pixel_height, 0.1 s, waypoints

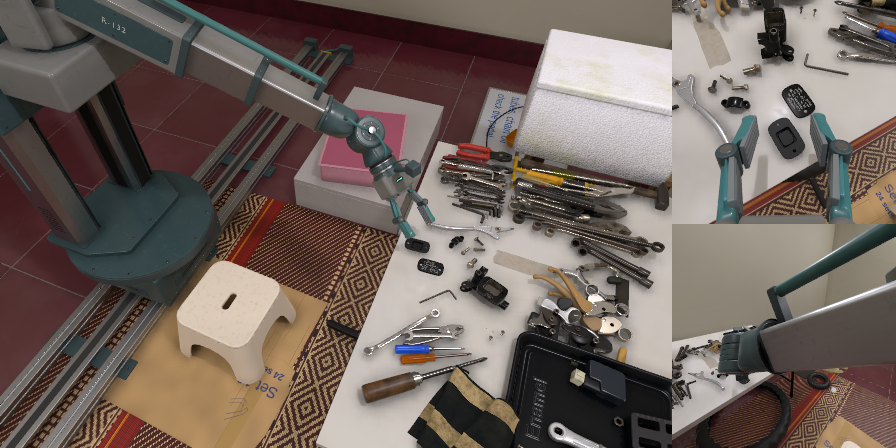R 174 779 652, 51 63 -58, -75 0 -66, 52. Camera 850, -1 77 64, 100 1 0

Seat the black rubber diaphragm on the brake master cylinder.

R418225068518499517500
